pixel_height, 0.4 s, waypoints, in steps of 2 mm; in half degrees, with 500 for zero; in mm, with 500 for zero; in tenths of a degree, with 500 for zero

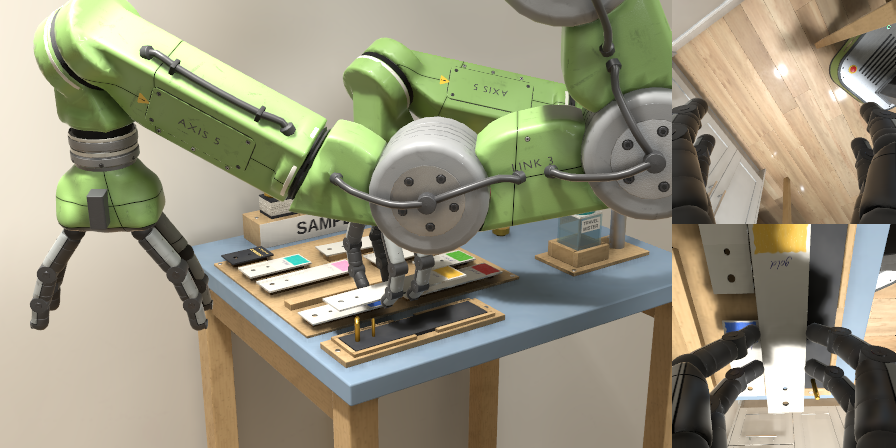R 50 474 1095, 0 100 0, 50 -1 -86, 38, tips 18 -27 147, 18 27 146, -18 27 146, -18 -27 147. L -212 382 846, -2 100 8, 100 2 -2, 126, tips 18 74 147, 18 -74 147, -18 -74 147, -18 74 147. Base. Camera 1368, -1 34 94, 100 3 0

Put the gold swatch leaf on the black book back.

R401293447500500500497t500501500i500498500m500498500r500502499 L122306494500500500500 B500500500
